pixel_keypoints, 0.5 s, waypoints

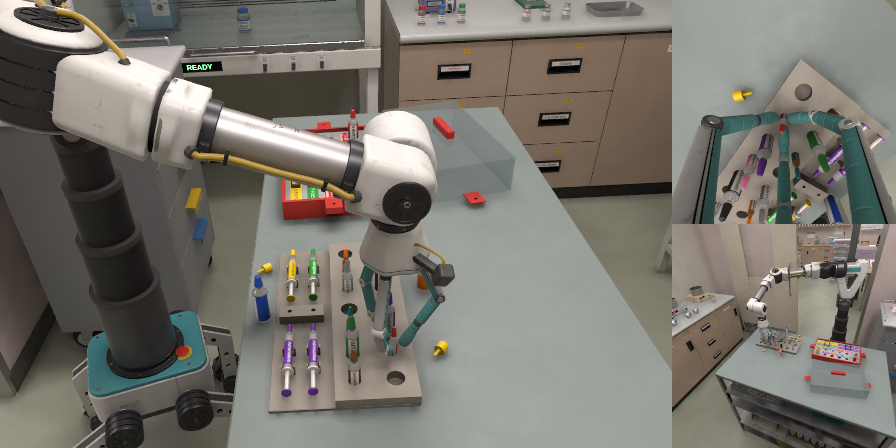R 77 162 797, 4 82 57, -99 10 -8, 15, tips 0 -16 198, 11 7 198, -11 6 198. Base. Camera 629, -4 -82 -57

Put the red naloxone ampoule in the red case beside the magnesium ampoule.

R556574500570671501538676500t500497501i505503502m495503502
